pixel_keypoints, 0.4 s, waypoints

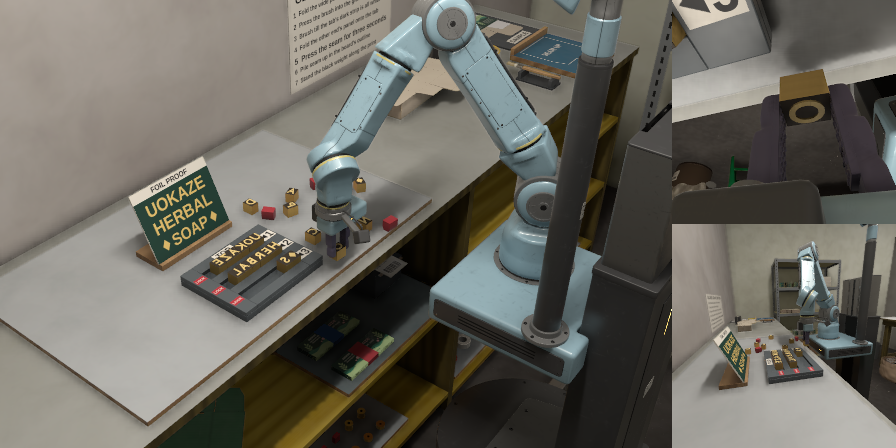R -5 50 1672, 0 82 58, 67 -43 61, 26. Camera 1064, 0 -82 -57

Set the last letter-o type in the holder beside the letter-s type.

R487447486486527491489520483
